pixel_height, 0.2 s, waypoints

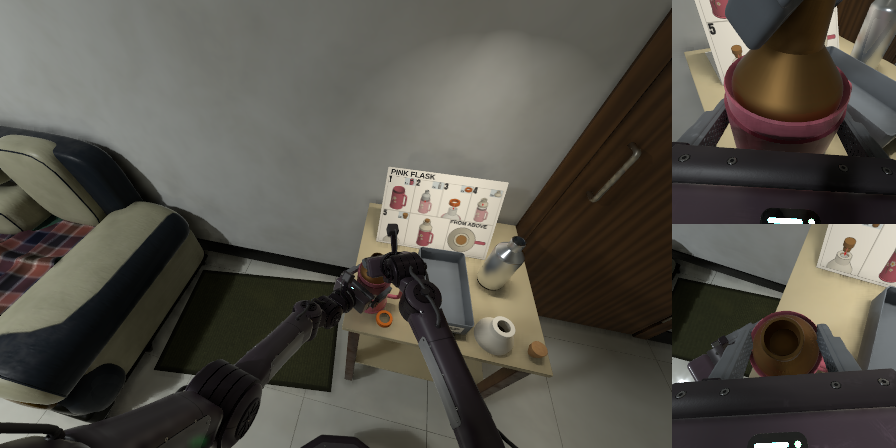R 120 671 460, -13 76 63, 98 0 20, 67. L 115 765 457, 68 31 66, 70 0 -72, 105. Base. Camera 904, 0 74 67, 100 0 0

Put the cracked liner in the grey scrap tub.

R377260232500500500466 L372278140500500499489 B500500500
